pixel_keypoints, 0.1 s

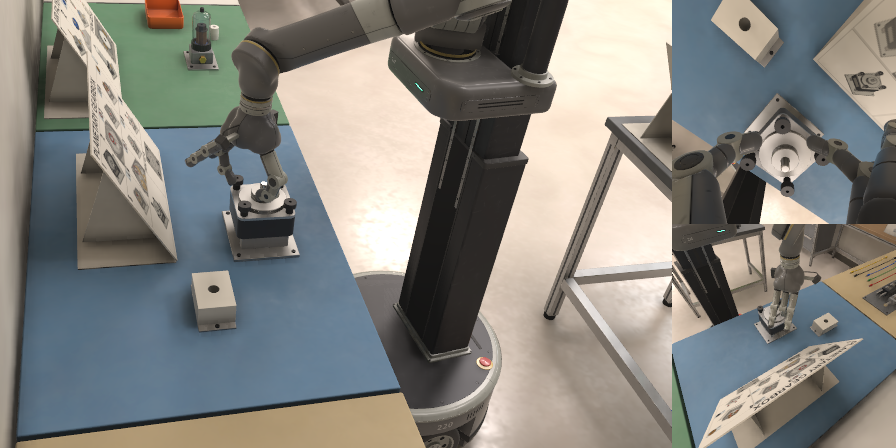R -178 -73 1551, -16 81 56, -79 -44 42, 56, tips 0 -40 164, 30 125 157, 0 39 168, -30 123 159. Base. Camera 1044, 12 -79 -59

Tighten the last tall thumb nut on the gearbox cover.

R435327502436423495406396496t500497502i500500500m500502501r500502498 B500500500
